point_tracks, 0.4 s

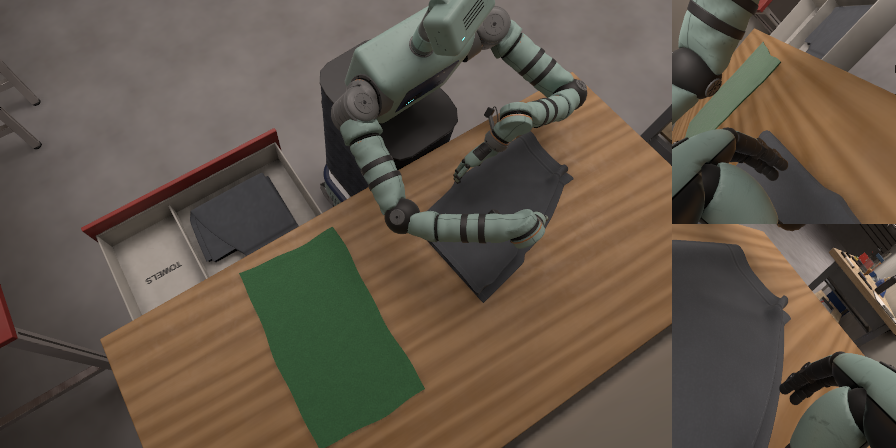R 507 19 1257, 4 40 92, 81 -55 20, 70, tips 12 -2 105, 18 80 106, 3 81 105. L 375 -151 1331, 4 40 92, 81 -55 20, 70, tips 13 2 104, 17 -80 105, 4 -80 105. Base. Camera 1424, -3 -40 -92
0: (540.0, 211.0, 1.147)
1: (511.7, 239.3, 1.248)
2: (536.1, 220.8, 1.266)
3: (0.012, -0.002, 0.105)
4: (0.018, 0.080, 0.106)
5: (0.003, 0.081, 0.105)
10: (477.2, 146.6, 1.221)
11: (478.9, 161.5, 1.340)
12: (455.0, 178.0, 1.322)
13: (0.013, 0.002, 0.104)
14: (0.017, -0.080, 0.105)
15: (0.004, -0.080, 0.105)
base: (0.000, 0.000, 0.000)

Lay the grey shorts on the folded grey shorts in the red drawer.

0: (541.3, 213.6, 1.149)
1: (512.6, 241.3, 1.250)
2: (537.0, 222.9, 1.268)
3: (0.013, -0.002, 0.105)
4: (0.018, 0.080, 0.105)
10: (478.6, 148.9, 1.221)
11: (480.0, 163.3, 1.341)
12: (456.1, 179.8, 1.322)
13: (0.013, 0.001, 0.105)
